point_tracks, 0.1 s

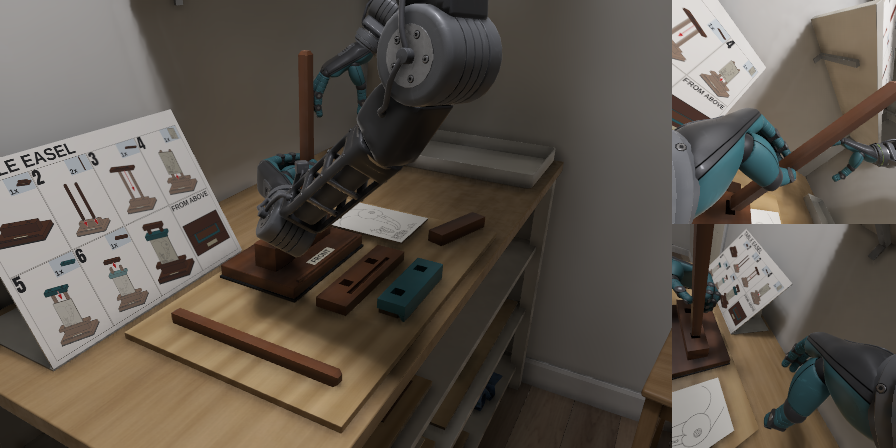R 8 -240 1231, -1 91 42, -100 3 -9, 72, tips 15 3 125, 21 91 126, 4 91 125, -12 91 122. L -59 -110 1044, 51 -37 78, 86 28 -43, 13, tips 15 -29 124, 20 -57 126, 4 -57 124, -13 -56 122. Base. Camera 531, 1 -91 -42
0: (339.5, 50.0, 1.181)
1: (360.5, 108.5, 1.236)
2: (317.0, 109.2, 1.227)
3: (0.015, 0.003, 0.125)
4: (0.021, 0.091, 0.126)
5: (0.004, 0.091, 0.125)
6: (-0.012, 0.091, 0.122)
10: (260.7, 182.1, 0.950)
11: (309.5, 163.3, 1.037)
12: (294.2, 159.0, 1.051)
13: (0.015, -0.029, 0.124)
14: (0.020, -0.057, 0.126)
15: (0.004, -0.057, 0.124)
16: (-0.013, -0.056, 0.122)
base: (0.000, 0.000, 0.000)

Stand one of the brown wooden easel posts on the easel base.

0: (339.5, 50.0, 1.181)
1: (360.6, 108.4, 1.236)
2: (317.0, 109.1, 1.227)
5: (0.004, 0.090, 0.125)
6: (-0.013, 0.091, 0.122)
10: (260.9, 186.7, 0.954)
11: (306.5, 166.7, 1.043)
12: (297.2, 164.1, 1.051)
13: (0.014, -0.048, 0.118)
14: (0.020, -0.044, 0.120)
15: (0.004, -0.055, 0.123)
16: (-0.012, -0.052, 0.120)
